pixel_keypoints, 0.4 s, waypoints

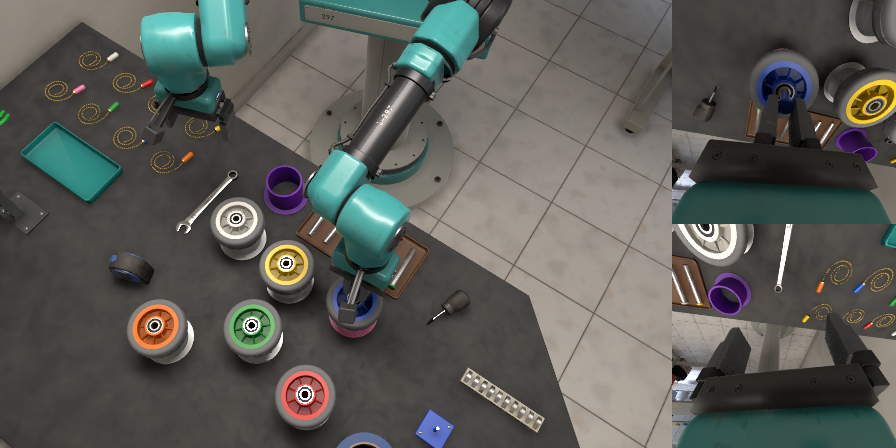R -236 -178 983, -1 42 91, -97 -24 10, 94. L 38 103 942, -9 56 82, -88 -44 20, 17. Camera 1032, 1 -42 -91

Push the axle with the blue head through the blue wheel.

R348279500 L530544532508588529534609526
